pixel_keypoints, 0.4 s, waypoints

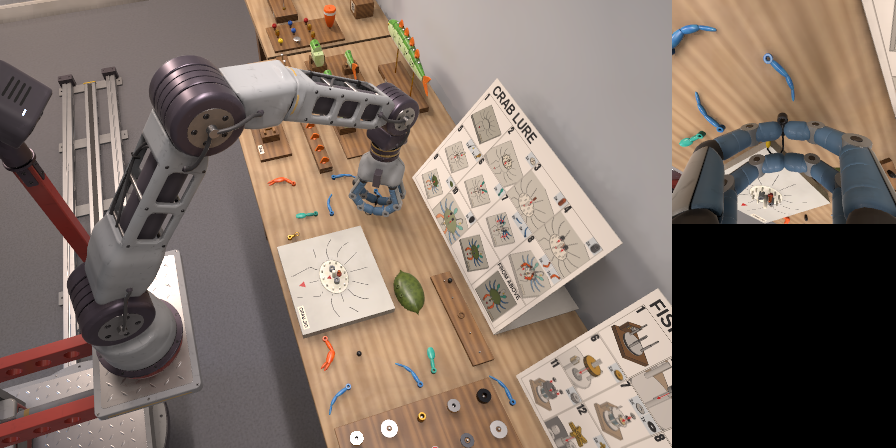R 86 -34 1105, -7 71 70, 96 25 -15, 1, tips 18 -9 131, 18 8 131, -18 6 130, -18 -6 130. Camera 929, 1 -58 -82

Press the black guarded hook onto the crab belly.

R532446464531511464537506472t500503498i500494497m500496498r500504498
